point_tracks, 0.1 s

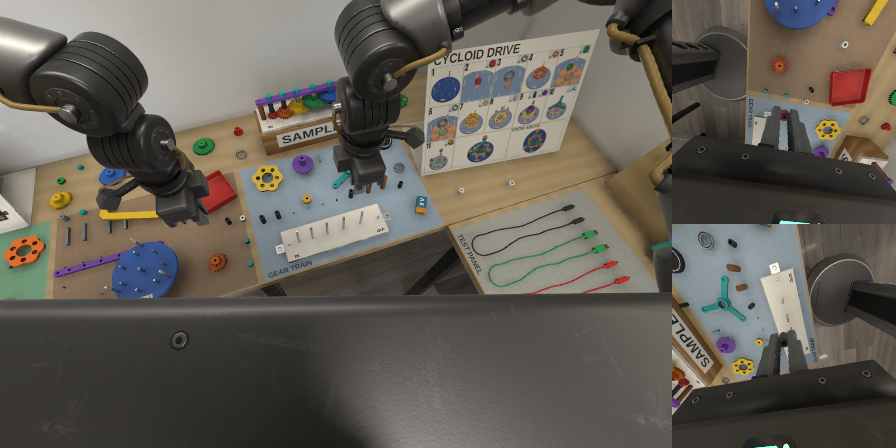R 42 -79 598, 0 42 91, 27 87 -40, 12. L -256 -16 575, 0 42 91, -27 -87 41, 12. Base. Camera 714, 0 -42 -91
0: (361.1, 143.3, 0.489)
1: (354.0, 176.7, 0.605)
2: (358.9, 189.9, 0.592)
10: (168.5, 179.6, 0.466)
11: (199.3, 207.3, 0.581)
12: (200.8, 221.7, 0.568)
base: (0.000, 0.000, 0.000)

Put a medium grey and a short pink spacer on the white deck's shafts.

0: (360.1, 151.4, 0.508)
1: (354.3, 184.6, 0.621)
2: (357.2, 192.8, 0.613)
10: (175.0, 186.7, 0.485)
11: (203.9, 214.8, 0.598)
12: (204.8, 223.6, 0.590)
